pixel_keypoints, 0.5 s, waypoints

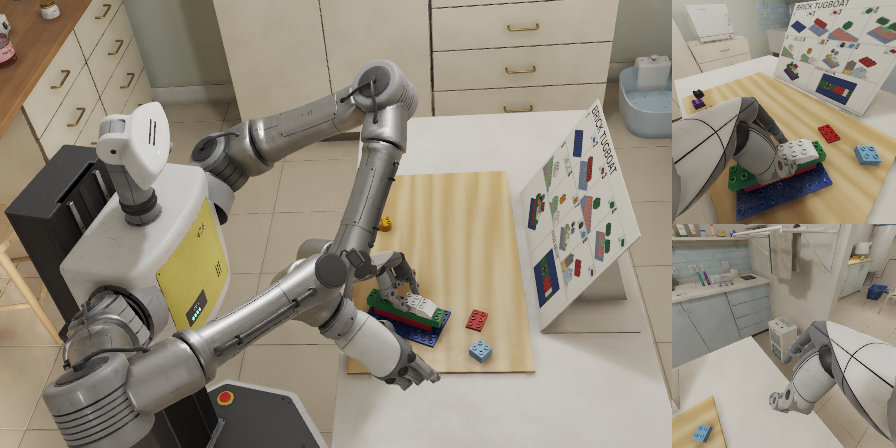R 131 214 1175, 57 35 74, 53 53 -66, 33, tips 13 17 134, 16 85 135, 7 47 80, -11 43 71. L 148 148 1502, 54 76 37, -47 64 -61, 14, tips 15 -28 134, 16 -69 135, 7 -48 68, -11 -46 60. Camera 1216, -11 -73 -68

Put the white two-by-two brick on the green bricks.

R542675500573688499592718501t500500500i500499500m500500500r500500500 L542545503570616505575605500t502464486i507535484m500500500r500500500
